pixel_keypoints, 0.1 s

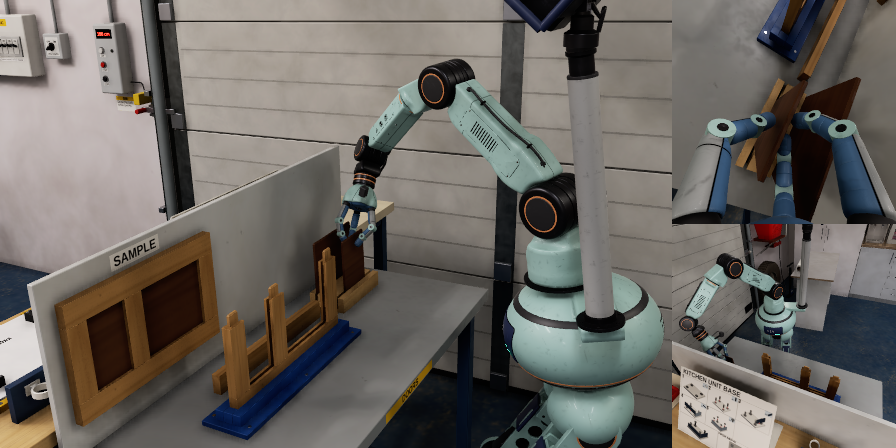R 40 45 1912, -22 95 -21, -87 -10 48, 21, tips 0 -19 145, 16 9 145, -16 9 145. Base. Camera 839, -4 -94 -33

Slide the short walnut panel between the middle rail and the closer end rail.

R524460500517526503510525498t500511496i487492493m513492493 B500500500
